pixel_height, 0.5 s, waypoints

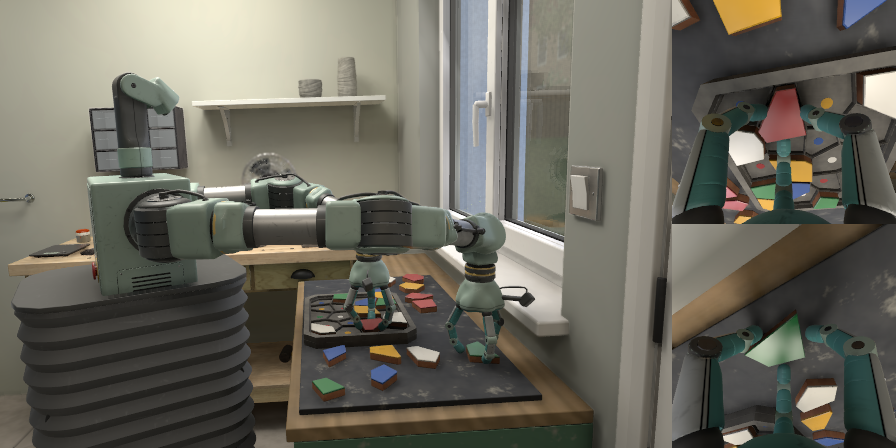R 280 423 943, 0 100 0, -82 0 -57, 57, tips 0 -36 147, 32 18 147, -32 18 147. L 66 408 1081, 0 100 0, -92 0 -40, 42, tips 0 29 146, 26 -14 146, -25 -15 146. Base. Camera 456, -1 16 99, 100 4 0

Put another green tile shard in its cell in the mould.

R478348031500498500474t500511498i491495498m509494498 L369320049500500500508t500504500i503498500m497498500 B500500500
